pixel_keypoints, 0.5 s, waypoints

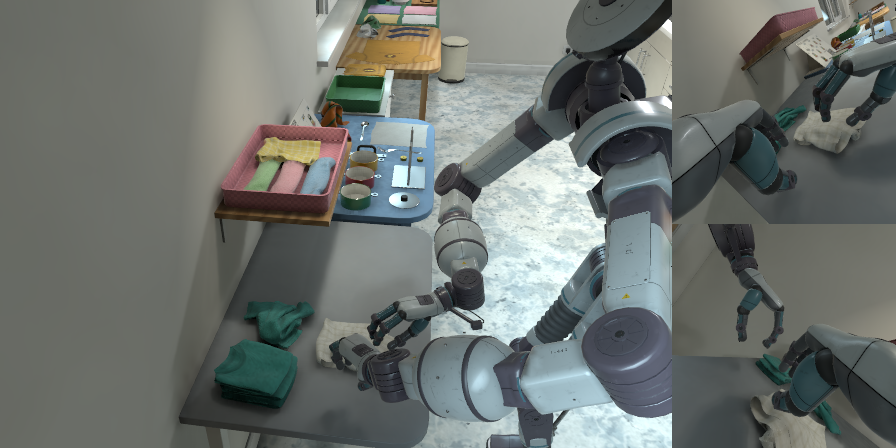R 125 295 1447, -62 73 27, -72 -41 -57, 37, tips 21 29 153, 30 86 154, 6 87 154. L 42 346 1335, -11 64 76, 56 68 -48, 46, tips 21 -25 153, 30 -90 155, 6 -91 154. Base. Camera 1892, -1 -83 -56

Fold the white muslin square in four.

R566615498550673500538673499t499501500i499499500m500499500 L512670519513724515503698514t500492499i500507499m500506500 B500500500
